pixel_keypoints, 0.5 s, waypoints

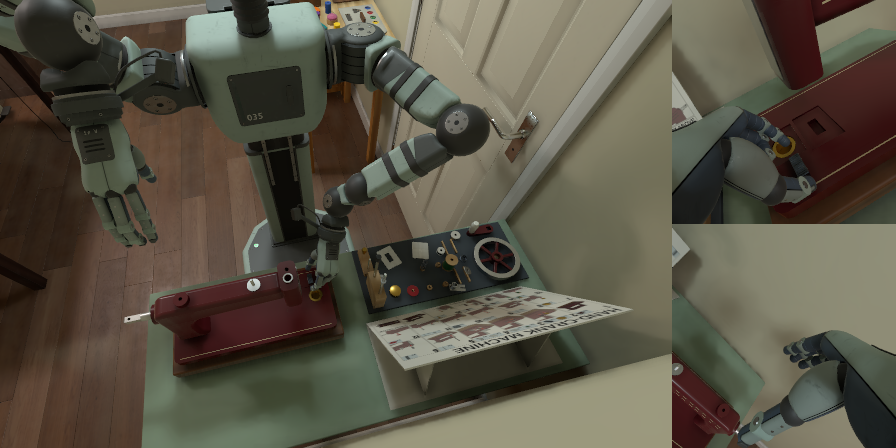R -247 -25 453, 0 53 85, 24 82 -51, 81, tips 13 -10 103, 18 89 104, 3 90 105, -11 90 102. L -60 130 831, -45 58 68, -24 -81 53, 27, tips 13 -12 104, 13 -66 105, 5 -37 61, -8 -33 55. Base. Camera 849, 0 -53 -85

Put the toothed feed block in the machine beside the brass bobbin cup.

R260370500 L500533479472560474475583478t500500500i500500500m500501501r500500500 B500500500
